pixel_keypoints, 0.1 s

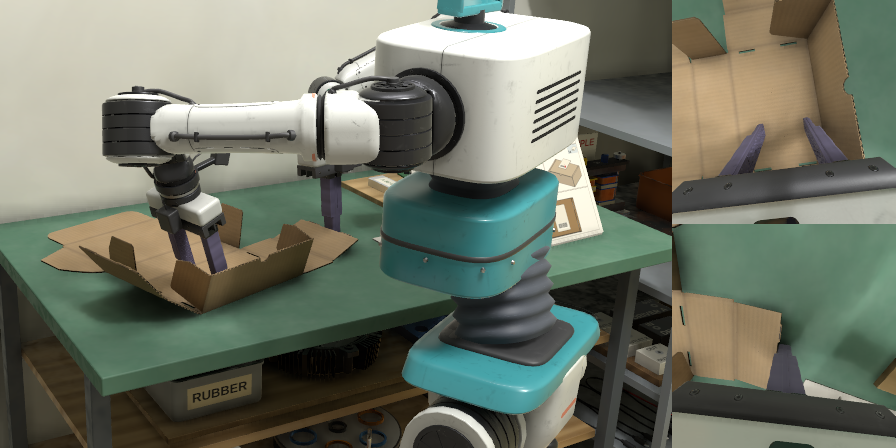R -7 15 1961, 3 96 28, 66 -23 71, 0. L -214 91 1718, 16 82 55, 74 26 -61, 69. Base. Camera 707, 4 -94 -35

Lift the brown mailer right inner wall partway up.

R491411497489507496498502498 L354500502389601502353577502 B500500500
